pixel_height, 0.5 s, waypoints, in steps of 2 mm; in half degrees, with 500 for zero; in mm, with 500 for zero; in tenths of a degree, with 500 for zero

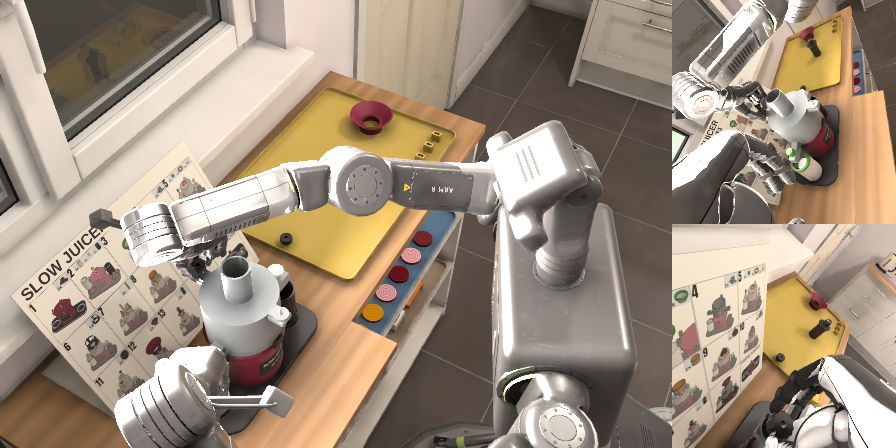R -227 934 760, 0 100 0, 35 0 94, 18, tips 15 30 124, 25 62 125, 5 64 124, -10 43 56, -22 42 51. L -145 804 428, 0 100 1, 7 1 -100, 32, tips 15 -23 124, 24 -70 125, 6 -70 125, -10 -40 66, -22 -39 59. Base. Camera 1957, 0 74 68, 100 0 0

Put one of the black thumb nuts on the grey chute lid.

R196265511500485500507t500496500i500503500m500503500r500500500l500500500 L213409577500500500501t500500500i500500500r500500500l501500499 B500500500
